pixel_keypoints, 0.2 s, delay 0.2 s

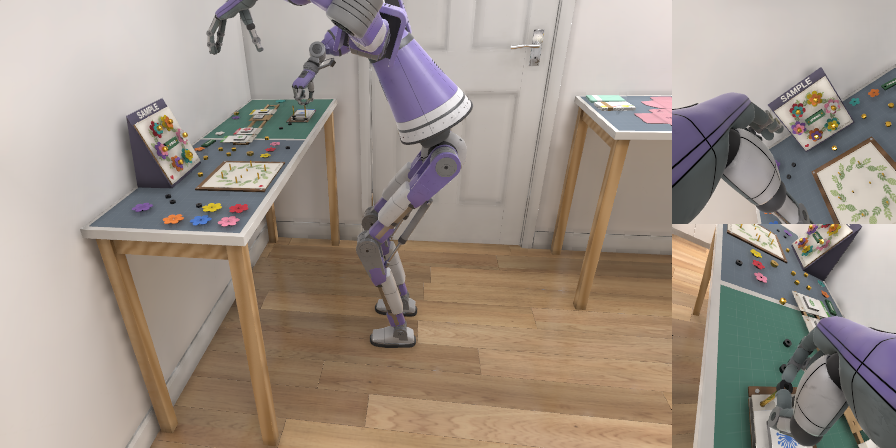R -127 -486 1914, 2 90 44, -65 35 -68, 4, tips 18 33 106, 19 59 108, 7 44 65, -10 42 58. L -256 -459 1215, 5 88 48, 99 3 -17, 96, tips 15 12 123, 21 -106 124, 4 -106 125, -13 -107 122. Base. Camera 1346, -5 -88 -48

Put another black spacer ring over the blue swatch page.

R466279501468323499466324503t500501499i501496498m500500500r500499501 L394160500 B500500500
